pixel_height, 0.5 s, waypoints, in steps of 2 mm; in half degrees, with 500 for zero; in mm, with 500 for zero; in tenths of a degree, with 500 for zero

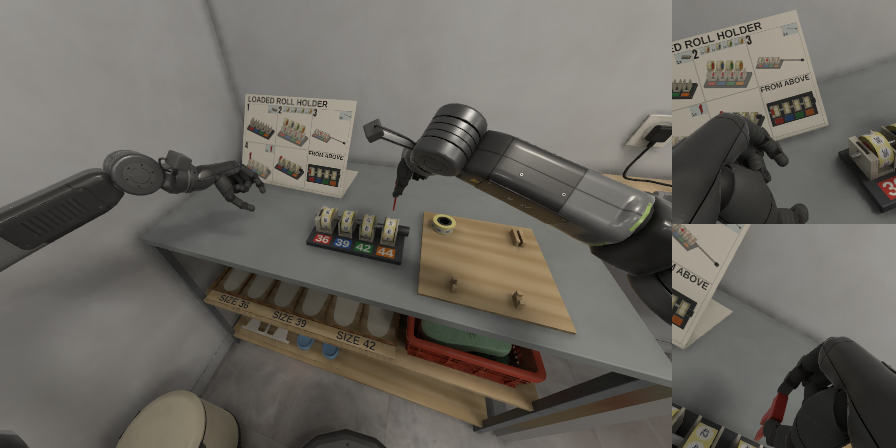R 133 290 444, -15 96 24, 30 -19 93, 15, tips 15 26 124, 15 67 125, 7 46 62, -10 43 56, -22 42 51. L -208 310 447, 50 86 8, -29 26 -92, 26, tips 15 -18 124, 15 -75 125, 7 -43 74, -10 -41 66, -21 -39 60. Base. Camera 1268, -3 67 74, 100 4 0

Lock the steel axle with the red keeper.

R318189477498499501485t501511497i501490498m500500500r500499500l500500500 L254197479500500500499t500500500m500500500r500500499l500500500 B500500500
